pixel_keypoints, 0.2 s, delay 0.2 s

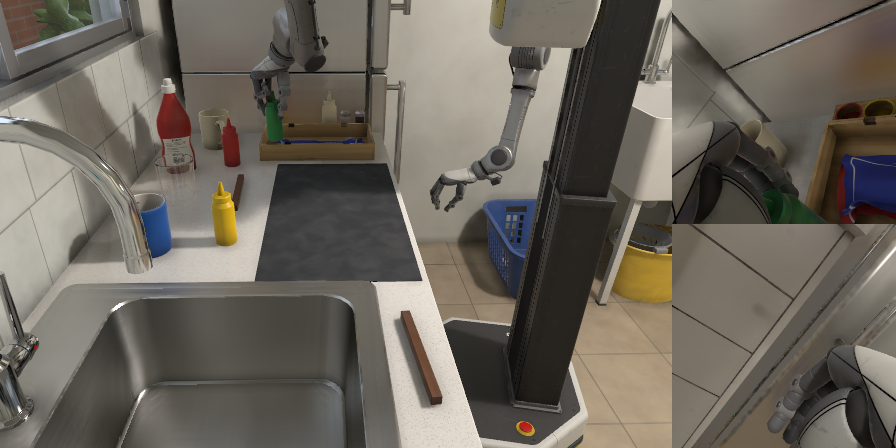R 346 -58 1666, -26 83 50, -95 -31 2, 15, tips 16 35 135, 25 66 135, 7 66 135, -11 66 131. L -152 -280 1269, 0 88 47, 70 34 -63, 33, tips 14 -25 134, 26 -73 135, 7 -75 135, -11 -47 60. Base. Camera 1400, 0 -88 -47

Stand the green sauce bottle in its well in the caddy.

R619424500611475500599469500t500500500m500500500r500499500 L454242565460315566451311558t501478494i499512497m499511497r500501500 B500500500
